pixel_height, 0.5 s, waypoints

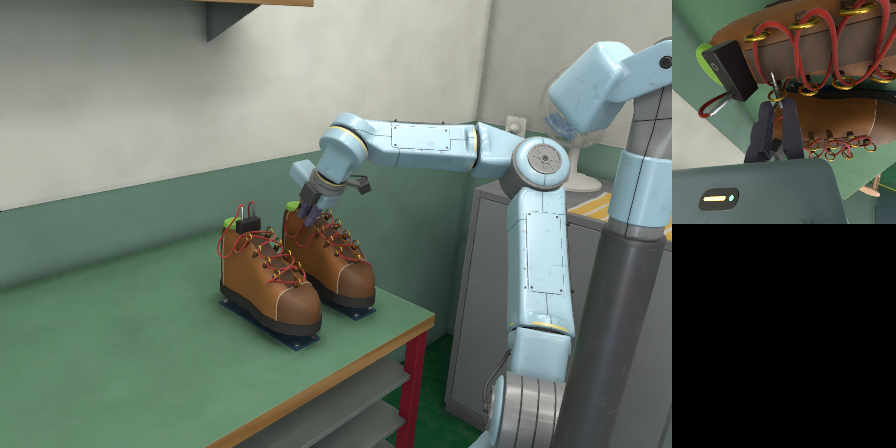R -35 387 1040, -35 88 33, 63 48 -61, 12. Base. Camera 563, 2 36 93, 100 -5 0

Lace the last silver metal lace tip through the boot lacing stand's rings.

R320213187498497503515 B500500500
